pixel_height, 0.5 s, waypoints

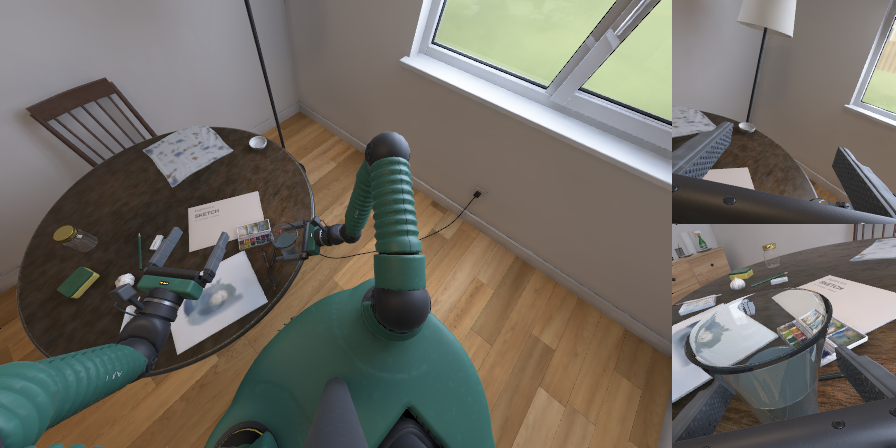R -193 775 352, -93 38 2, 3 0 100, 110. L -327 503 248, 12 12 99, 99 -2 -11, 110. Base. Head -43 61. Camera 789, 0 87 49, 100 0 0

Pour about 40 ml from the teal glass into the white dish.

R282242013501500500486 L199235285500500500500
